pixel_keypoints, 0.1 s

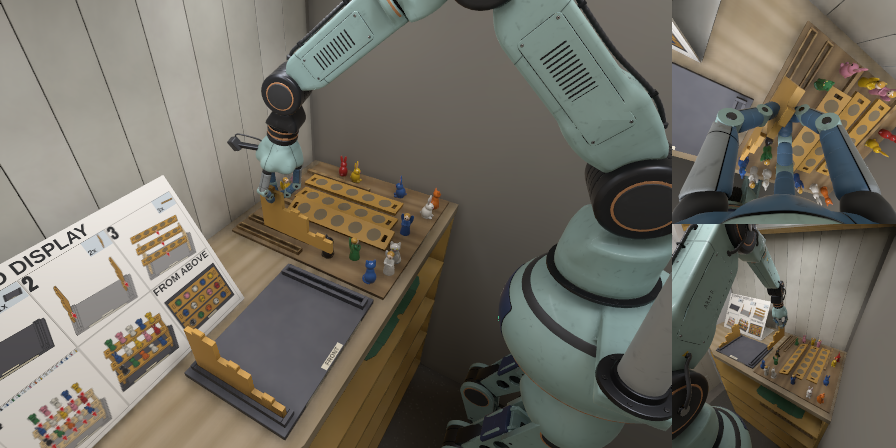R -134 -66 847, -20 68 71, 51 -54 67, 3, tips 0 -14 146, 4 5 145, -6 5 144. Base. Camera 643, 0 -78 -62

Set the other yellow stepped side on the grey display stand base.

R454407462442482457454466473t500525485i474482476m524484479 B500500500
